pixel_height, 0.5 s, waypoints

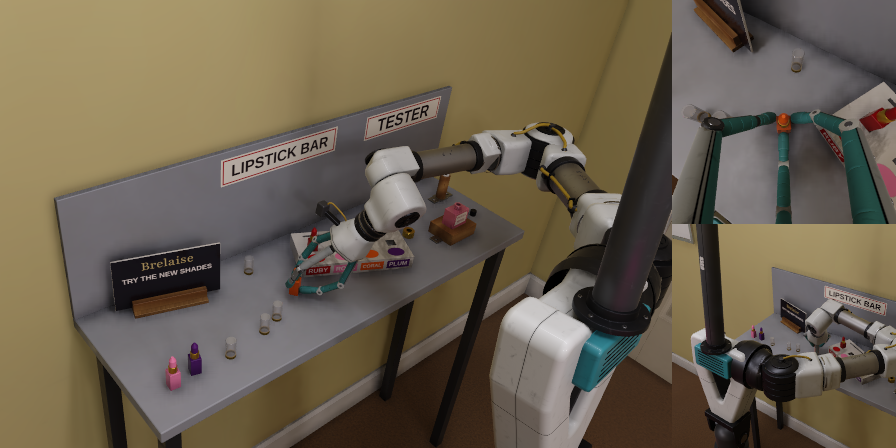R 16 828 996, -56 81 16, 63 29 72, 23, tips 0 -18 200, 14 8 200, -16 9 200. Base. Camera 858, 6 56 82, 99 -11 0

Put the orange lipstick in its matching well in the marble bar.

R296280030500500500481t500512496i487492494m514493495 B500500500
